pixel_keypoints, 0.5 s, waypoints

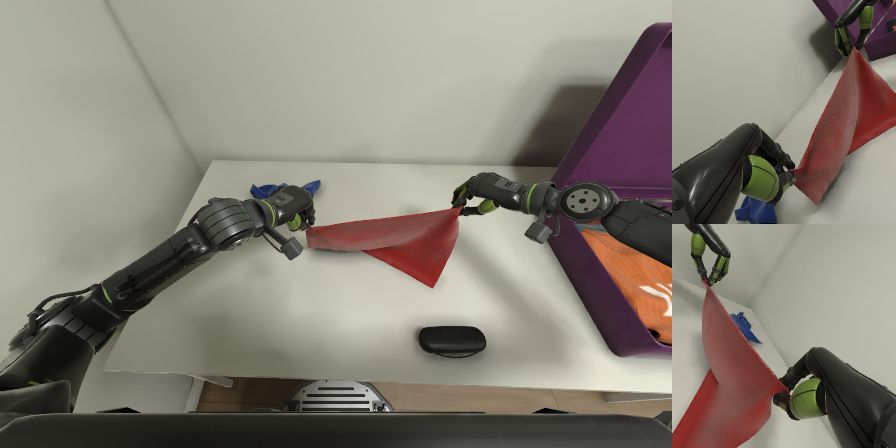R 289 -36 598, -24 36 90, -62 -77 14, 0, tips 15 38 125, 21 50 126, 7 50 126, -13 47 122, -28 49 109. L -65 -7 580, 18 37 91, -50 83 -24, 0, tips 16 -34 123, 22 -49 125, 5 -40 122, -12 -47 122, -28 -49 110. Base. Head 0 52. Camera 676, 0 -62 -79

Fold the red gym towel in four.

R687422301634471343627460342t505540478i497477488m497487493l500501500 L417424336446477370452465367t504466483i497523488m501504497r500499500l500500500 B500500500 E499500
